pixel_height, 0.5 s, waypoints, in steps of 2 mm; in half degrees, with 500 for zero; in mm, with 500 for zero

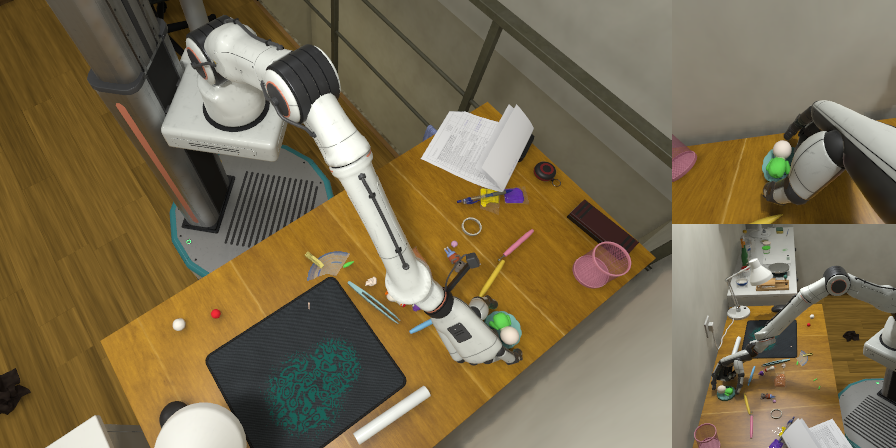R 377 985 205, 68 70 23, 32 0 -95, 62, tips 21 9 177, 21 123 178, 9 62 105, -14 57 94, -31 55 84. Camera 1759, 0 91 42, 100 0 0

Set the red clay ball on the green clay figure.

R496325410500509499470t500520500i500477500m500500500r500500500l500500500
